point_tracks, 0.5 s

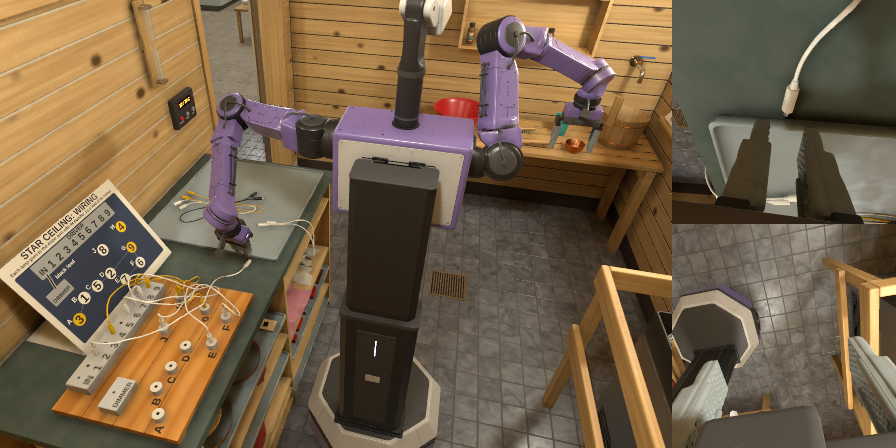R 704 -237 1379, 0 79 62, 97 15 -19, 94. L -286 80 1425, 13 53 84, -92 -24 30, 23. Base. Camera 1023, 1 -79 -62
0: (583.4, 106.2, 1.305)
1: (549.7, 141.6, 1.390)
2: (590.3, 146.3, 1.368)
10: (230.1, 228.8, 1.325)
11: (236.6, 247.2, 1.432)
12: (248.7, 250.7, 1.419)
base: (0.000, 0.000, 0.000)

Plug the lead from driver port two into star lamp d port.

0: (583.6, 106.3, 1.305)
1: (549.9, 141.7, 1.390)
2: (590.4, 146.4, 1.369)
10: (228.4, 238.6, 1.331)
11: (237.4, 251.2, 1.445)
12: (249.4, 254.8, 1.432)
